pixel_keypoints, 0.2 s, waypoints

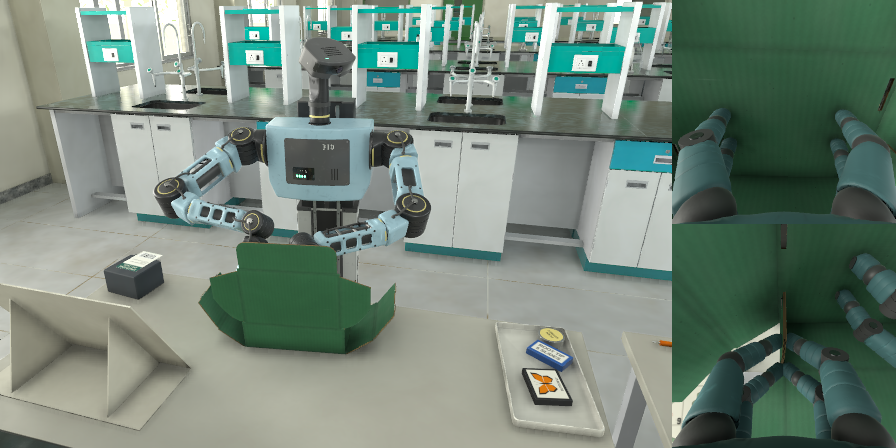R -213 217 1243, -5 97 -23, 99 3 -10, 0, tips 18 -6 130, 19 6 131, -19 4 130, -19 -6 130. L -73 263 1290, 1 92 39, 99 4 -10, 110, tips 18 62 131, 19 -64 131, -19 -63 131, -19 63 131. Base. Camera 771, -1 -92 -40

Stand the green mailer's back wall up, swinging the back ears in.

R419561510411631505419632505t500524485i500461467m500464469r500535471 L469575495492639495449634495t500489500i500512500m500512500r500488500
